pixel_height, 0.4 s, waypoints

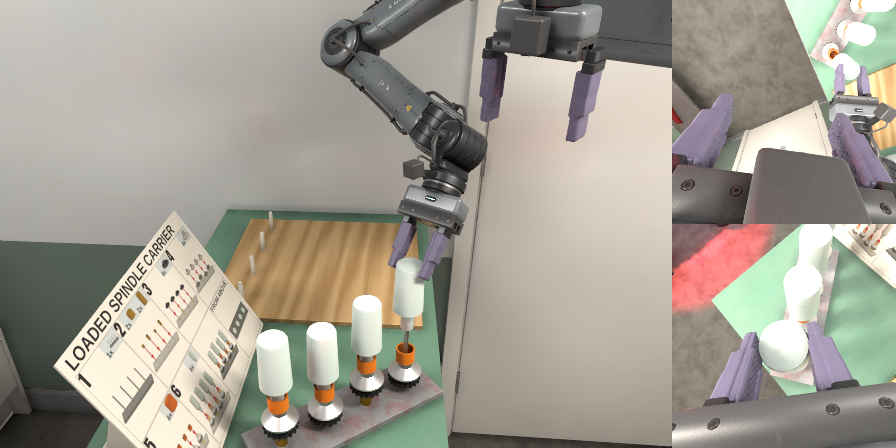R 111 478 742, -39 77 -51, -79 0 61, 44. L 220 200 619, 0 100 0, -73 0 69, 94. Base. Camera 738, -1 47 88, 100 1 0

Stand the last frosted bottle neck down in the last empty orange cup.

R410271250500500500490 L531118537 B500500500
